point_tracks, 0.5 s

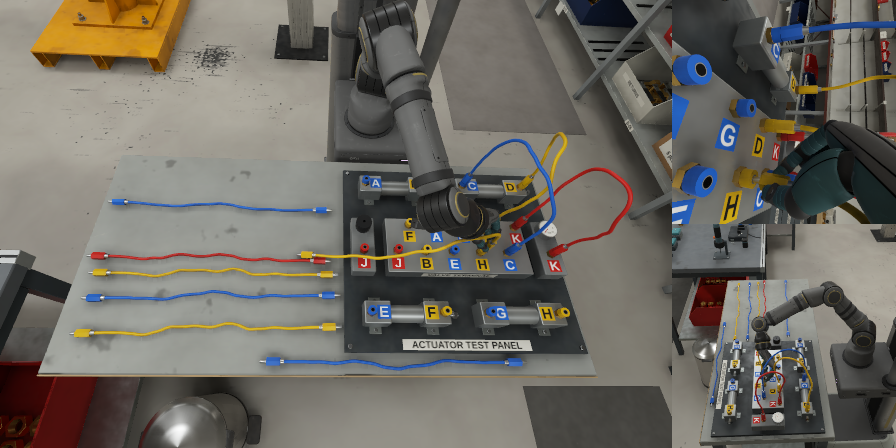R 310 41 637, 42 72 55, 69 -65 33, 1, tips 14 30 104, 13 50 105, 6 37 53. Base. Camera 1482, 5 -44 -89
0: (477.4, 198.3, 0.570)
1: (484.5, 246.8, 0.633)
2: (490.1, 239.7, 0.640)
3: (0.014, 0.030, 0.104)
4: (0.013, 0.050, 0.105)
5: (0.006, 0.037, 0.053)
base: (0.000, 0.000, 0.000)

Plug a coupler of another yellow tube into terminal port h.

0: (476.2, 200.1, 0.575)
1: (483.4, 247.9, 0.638)
2: (488.7, 241.2, 0.645)
3: (0.017, 0.054, 0.093)
4: (0.018, 0.025, 0.092)
